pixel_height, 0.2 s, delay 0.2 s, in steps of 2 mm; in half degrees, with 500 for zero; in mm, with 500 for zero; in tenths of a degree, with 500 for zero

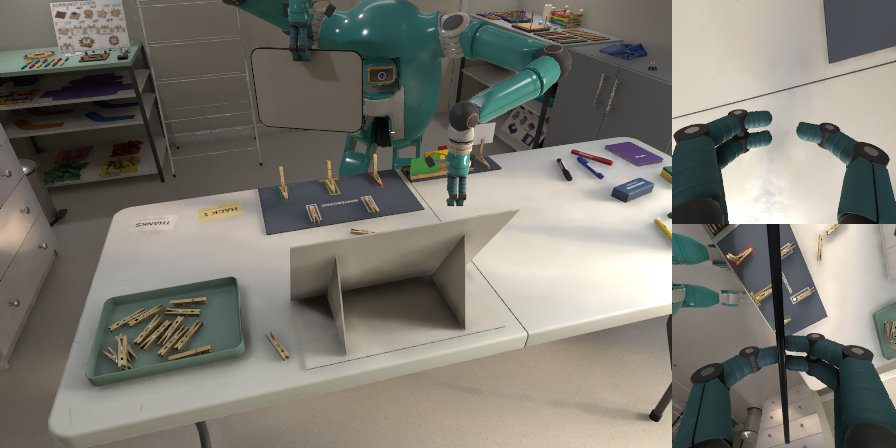R -88 297 1163, 0 100 0, -23 0 -97, 1, tips 0 -11 129, 12 7 130, -12 7 131. L 293 639 1028, 0 100 -1, 7 1 100, 24, tips 0 21 130, 12 -20 130, -12 -20 130. Base. Camera 1451, -2 57 82, 100 3 0

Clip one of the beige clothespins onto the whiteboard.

R304059577500500500499t500517489i500487491m500483487 L451199406500500500501t500500499i500500500m500500500 B536433463
